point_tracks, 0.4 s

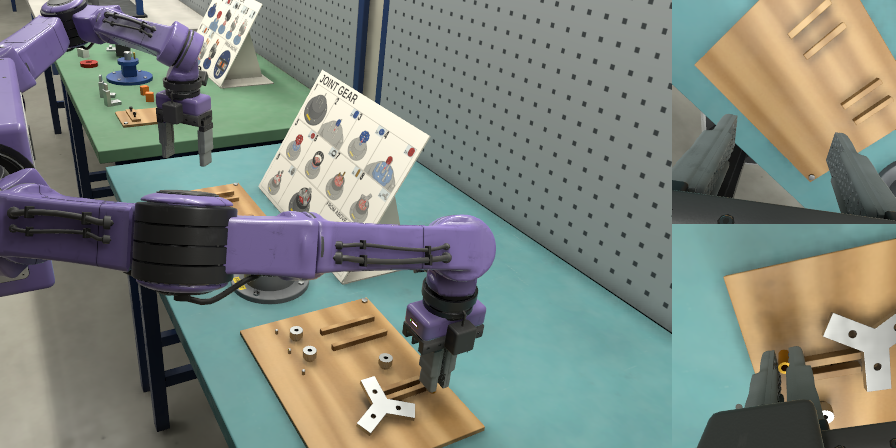R 136 210 866, -5 87 49, -89 18 -41, 10. L -295 -138 1248, -6 87 48, 92 23 -32, 76. Base. Camera 1490, 6 -87 -48
0: (446.0, 305.4, 0.808)
1: (442.9, 373.1, 0.873)
2: (424.8, 379.1, 0.860)
10: (182.1, 94.4, 1.190)
11: (206.6, 158.3, 1.233)
12: (165.4, 148.6, 1.263)
base: (0.000, 0.000, 0.000)

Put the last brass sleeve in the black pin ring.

0: (432.4, 241.0, 0.790)
1: (429.3, 315.3, 0.854)
2: (412.5, 320.0, 0.843)
10: (181.9, 94.3, 1.190)
11: (206.3, 158.2, 1.233)
12: (165.2, 148.5, 1.263)
